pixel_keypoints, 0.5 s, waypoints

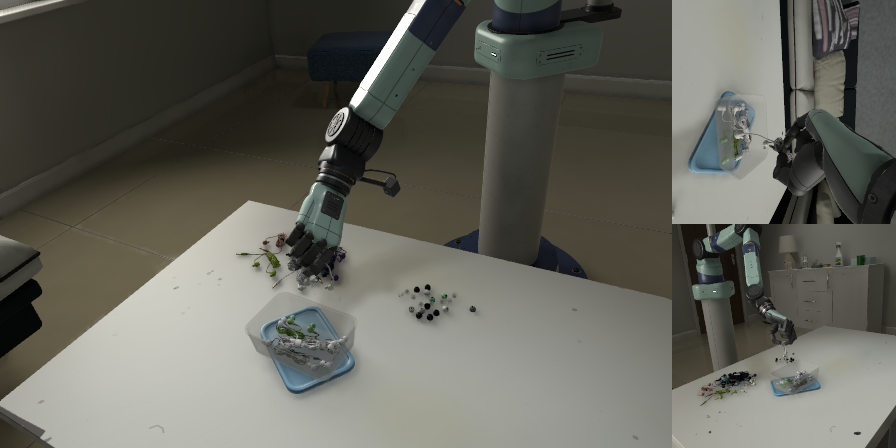R -58 71 857, -54 73 42, 9 55 -83, 3, tips 18 33 107, 18 58 109, 6 44 64, -10 43 58, -22 41 52. Camera 684, -10 -83 -55

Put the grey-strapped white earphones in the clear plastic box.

R489536513451613498453623503t500505498i501494497m500500500r500500500l500500500
